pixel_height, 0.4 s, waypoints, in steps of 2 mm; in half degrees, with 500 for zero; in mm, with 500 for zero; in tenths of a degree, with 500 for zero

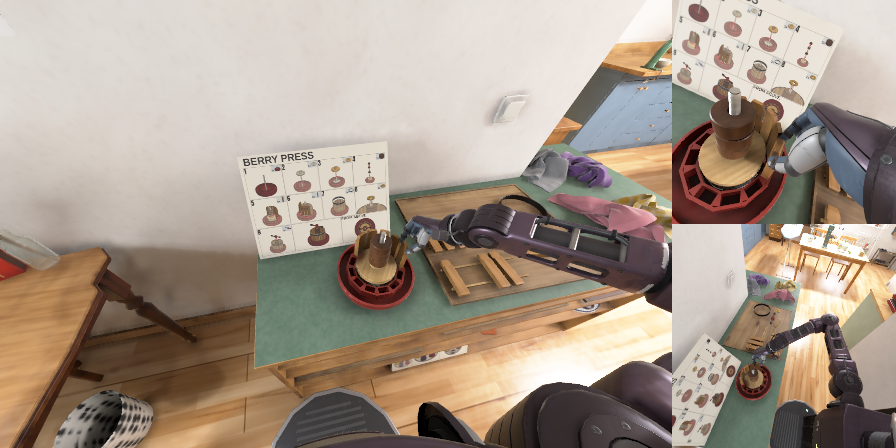R 174 445 341, -38 92 -6, -18 0 98, 13, tips 13 21 105, 13 56 106, 6 37 53, -8 36 47, -18 35 43. Base. Camera 1380, 0 74 68, 100 0 0

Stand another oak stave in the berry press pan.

R405243468500500500506t500496500i500504500m500500500r500499501l500500500 B500500500
